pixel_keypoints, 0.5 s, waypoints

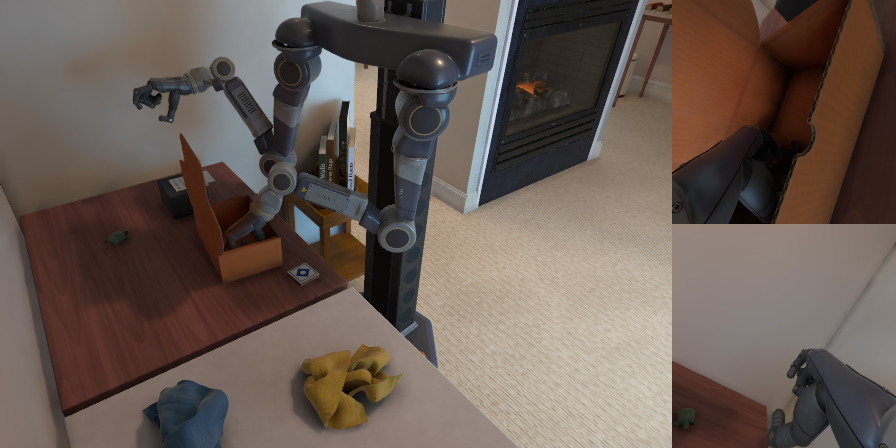R -499 -288 1271, -54 84 11, -68 -34 -65, 30, tips 16 16 107, 16 78 108, 6 44 75, -10 41 66, -22 39 60. L -220 94 1181, 7 95 29, 100 -6 -5, 11, tips 18 -28 107, 18 -63 108, 6 -45 66, -10 -42 59, -22 -40 53. Base. Camera 748, 0 -83 -56

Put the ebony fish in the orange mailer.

R329307497314371495300362493t500500500i500500500m500500500r500500501l501500501 L404484498418552498403553499t499508500i499492499m500500501r500500501l500500501
